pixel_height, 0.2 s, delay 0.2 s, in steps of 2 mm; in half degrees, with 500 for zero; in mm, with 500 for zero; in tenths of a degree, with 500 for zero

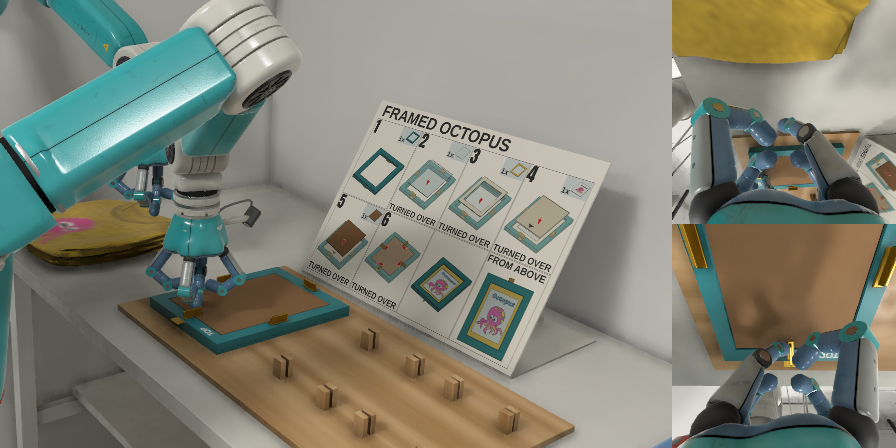R -154 499 1094, 0 100 0, -9 0 -100, 7, tips 0 0 123, 20 0 91, 0 20 91, -19 0 91. L -246 437 1285, 6 100 2, 11 -2 99, 6, tips 0 0 123, 19 0 91, 0 -20 91, -19 0 91. Base. Camera 1300, 2 33 95, 100 -7 0

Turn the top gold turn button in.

R215293408500500500499t500500500i499500500m500500500r500500500 L168214428503499488501t500500500i500500500m500500500r500500501 B500500500
